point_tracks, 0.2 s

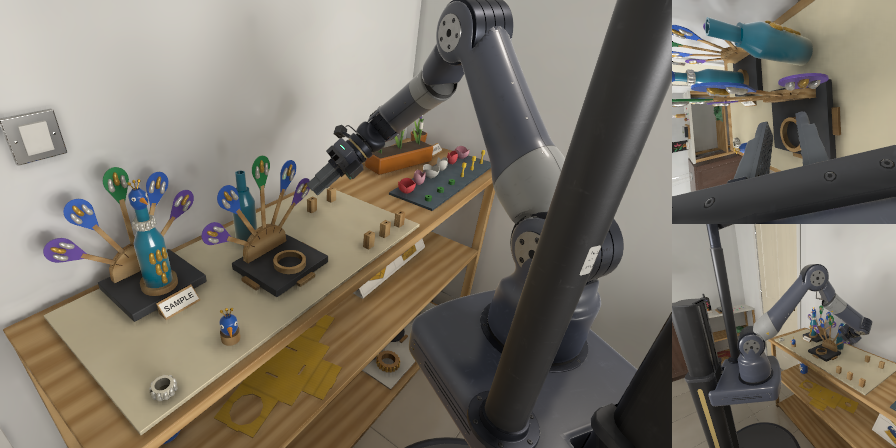R -49 -88 1014, -74 67 6, 28 23 93, 28. Base. Camera 625, 2 -85 -52
0: (352.2, 151.8, 1.006)
1: (311.3, 182.7, 0.991)
2: (317.8, 188.9, 1.036)
base: (0.000, 0.000, 0.000)

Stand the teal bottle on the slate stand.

0: (351.6, 138.5, 0.993)
1: (313.5, 173.2, 0.975)
2: (318.2, 177.9, 1.022)
